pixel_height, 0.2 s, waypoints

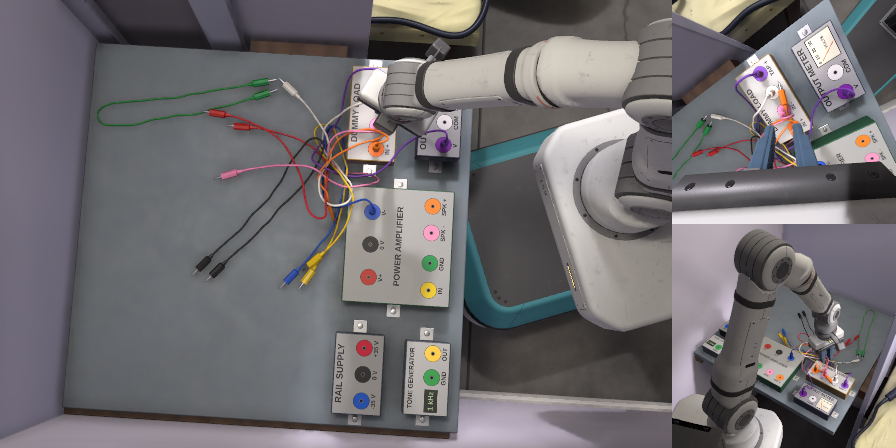R 77 1273 302, -8 99 10, 85 12 -51, 21. Base. Camera 1427, -1 100 10, 100 1 0

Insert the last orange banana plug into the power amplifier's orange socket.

R392110146507480488500 B500500500
